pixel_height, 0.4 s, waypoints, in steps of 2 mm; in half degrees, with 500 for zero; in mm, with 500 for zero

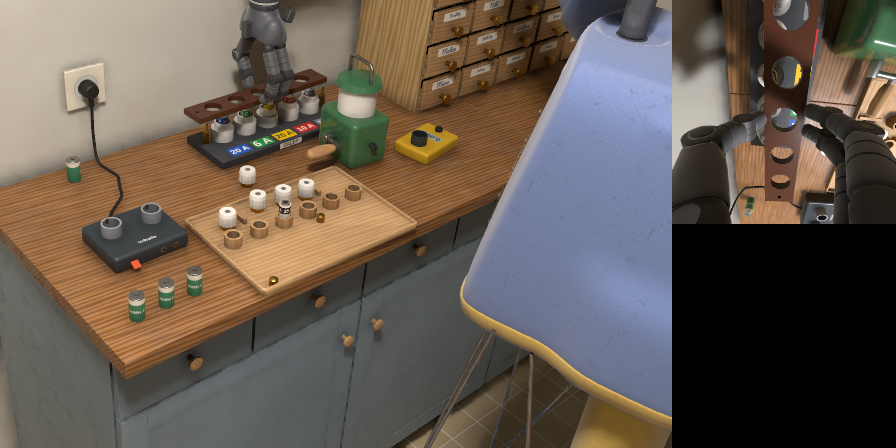R -82 824 1656, 0 100 -1, 70 -1 -72, 48, tips 0 -35 176, 15 35 178, -15 35 178. Camera 1817, 5 57 82, 100 -9 0

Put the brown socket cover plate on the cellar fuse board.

R268084488501505501485t500524492i500481495m500481495
